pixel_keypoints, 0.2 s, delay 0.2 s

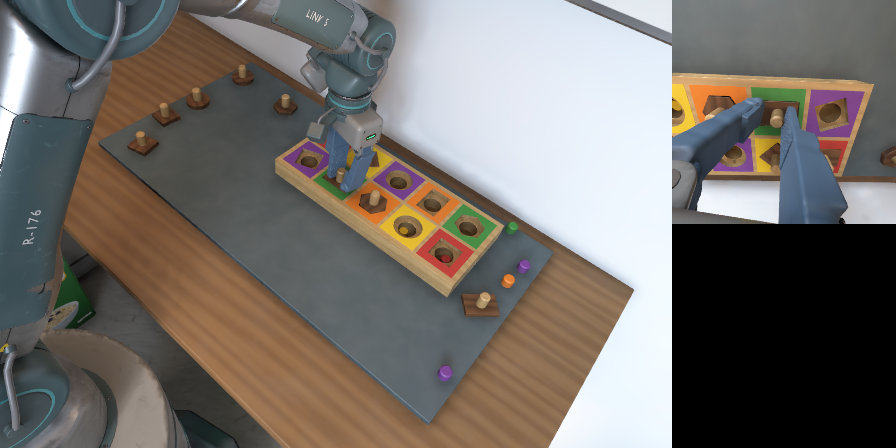R 4 -90 839, -10 61 78, -57 -68 46, 26. Base. Camera 659, 9 -62 -78

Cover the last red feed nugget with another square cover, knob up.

R486300472488402475473376475 B500500500
